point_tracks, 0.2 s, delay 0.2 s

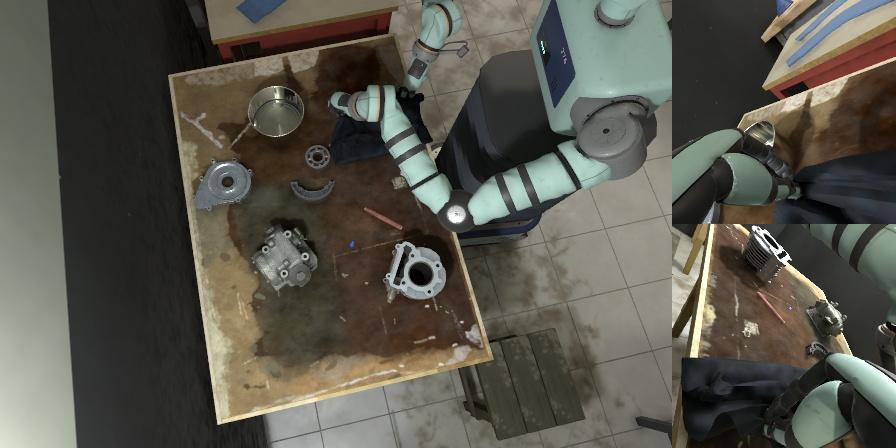R 191 -334 1162, -3 20 98, -53 83 -19, 0, tips 12 30 103, 17 37 104, 4 35 103. L 15 -285 1157, -2 20 98, 86 50 -8, 0, tips 14 -41 104, 18 -52 105, 4 -44 105. Base. Camera 1145, 1 -26 -97
0: (418.3, 69.2, 1.044)
1: (410.6, 91.2, 1.163)
2: (406.7, 97.2, 1.160)
3: (0.012, 0.030, 0.103)
4: (0.017, 0.037, 0.104)
5: (0.004, 0.035, 0.103)
10: (342.7, 89.6, 1.039)
11: (344.3, 114.3, 1.156)
12: (337.6, 110.5, 1.158)
13: (0.014, -0.041, 0.104)
14: (0.018, -0.052, 0.105)
15: (0.004, -0.044, 0.105)
base: (0.000, 0.000, 0.000)

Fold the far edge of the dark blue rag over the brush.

0: (431.1, 109.2, 1.021)
1: (420.4, 120.6, 1.142)
2: (416.3, 127.1, 1.140)
3: (0.016, 0.052, 0.093)
4: (0.015, 0.022, 0.095)
5: (0.004, 0.030, 0.100)
10: (353.0, 126.8, 1.020)
11: (351.9, 141.2, 1.140)
12: (344.9, 137.7, 1.139)
13: (0.016, -0.066, 0.091)
14: (0.016, -0.038, 0.099)
15: (0.004, -0.034, 0.100)
